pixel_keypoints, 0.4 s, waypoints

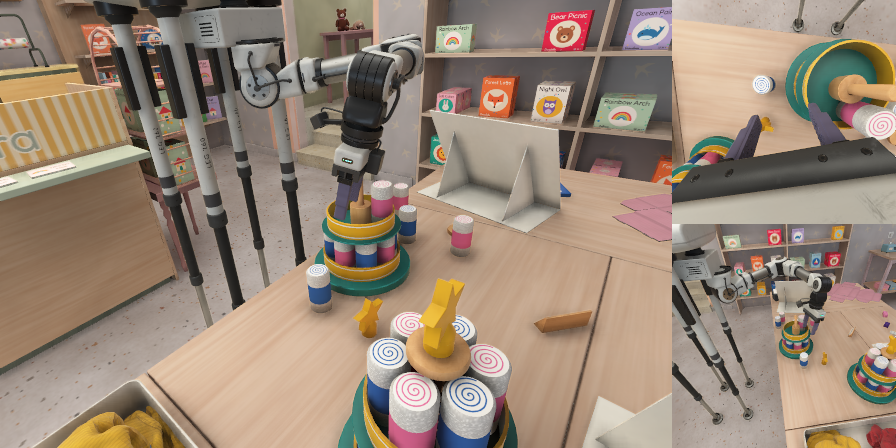R 21 -39 660, -15 82 55, 34 -48 81, 66. Base. Camera 1274, -6 -87 -49

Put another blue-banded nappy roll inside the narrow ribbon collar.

R474474563470574549489538543 B500500500
